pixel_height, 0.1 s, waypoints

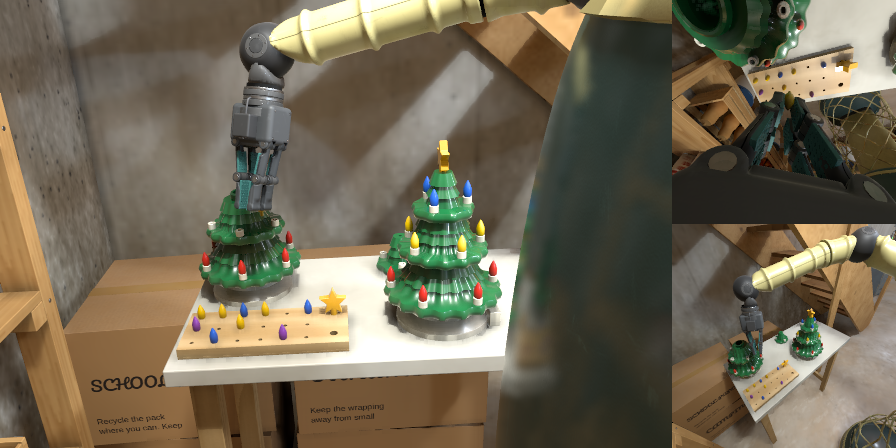R -148 287 871, -16 95 -26, 85 0 -52, 12. Base. Camera 504, -2 36 93, 100 6 0

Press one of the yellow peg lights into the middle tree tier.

R243193216500454499489 B500500500
